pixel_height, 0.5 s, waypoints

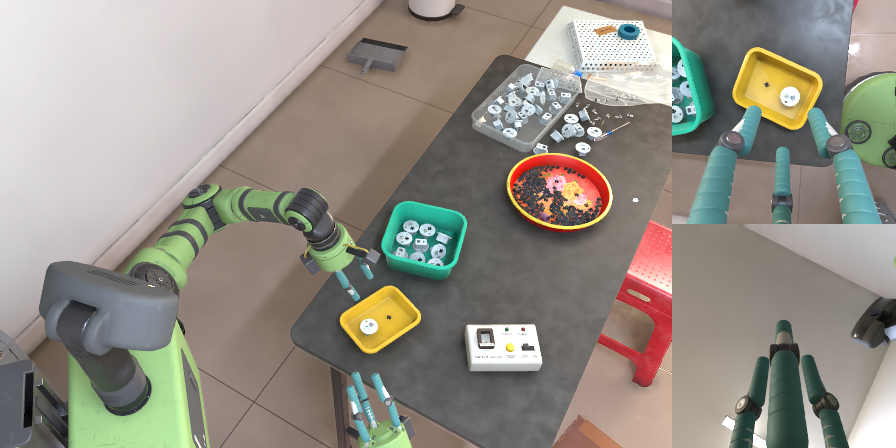R 1 1017 492, -31 -74 60, -93 36 -4, 38. L -6 1136 776, 37 92 -8, -7 -6 -100, 49. Camera 1323, -3 77 63, 100 4 0

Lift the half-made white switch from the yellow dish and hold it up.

R361384305500500500500 L370314077510500544500
